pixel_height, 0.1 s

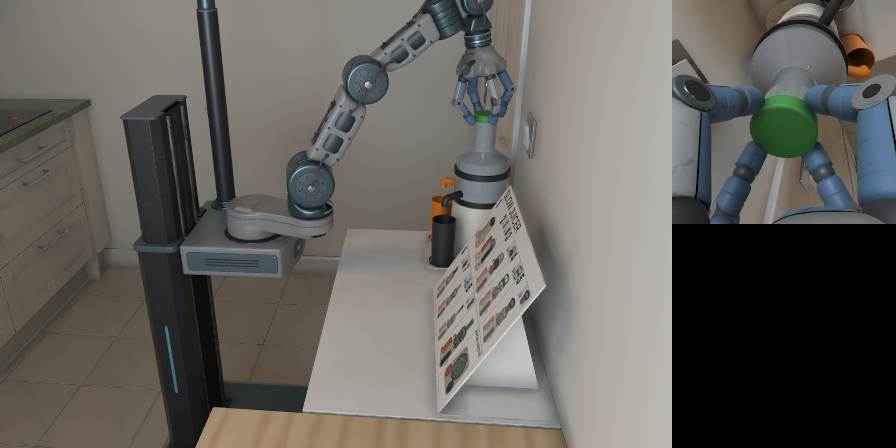R 340 397 1451, 18 98 0, -22 4 97, 50, tips 0 -35 157, 36 0 157, 0 35 157, -35 0 157. Base. Camera 761, -1 42 91, 100 2 0

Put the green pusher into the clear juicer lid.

R485111370500500500502t500498500i502500500m500502500r498500500 B500500500
